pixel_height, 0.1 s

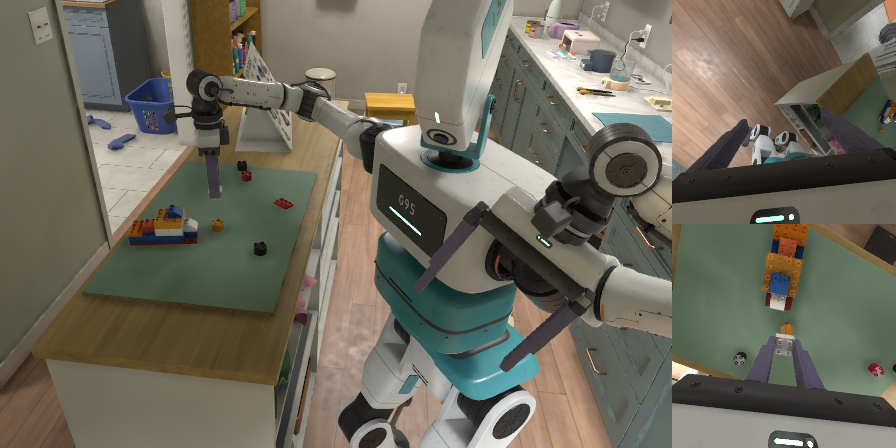R -269 638 1148, 1 100 -1, -17 1 99, 30. L 182 448 497, -43 90 7, -73 -39 56, 128. Base. Camera 770, 2 53 84, 100 -4 0

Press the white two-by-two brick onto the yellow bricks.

R193187142500502501490 L465319322500500500500
